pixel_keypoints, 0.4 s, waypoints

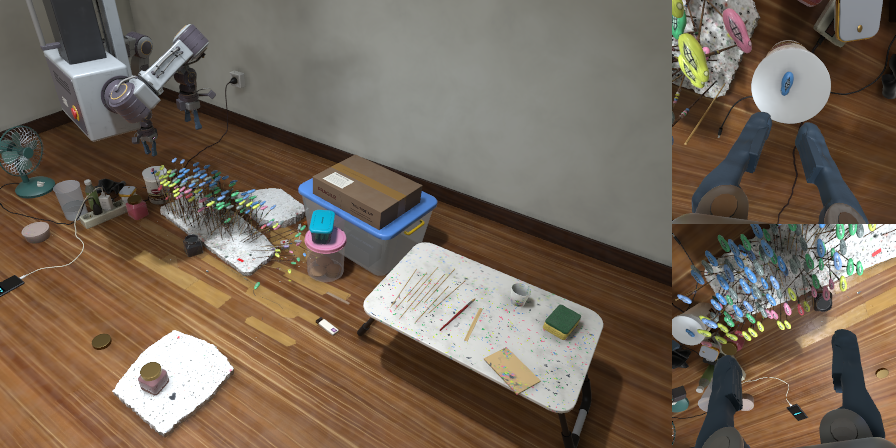R -535 -380 1850, -2 80 60, 64 47 -61, 72. L -806 -314 2154, -2 80 60, -88 -30 37, 21. Base. Camera 1306, 2 -80 -60

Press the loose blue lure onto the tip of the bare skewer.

R352301500 L312371514314406514321409514 B500500500
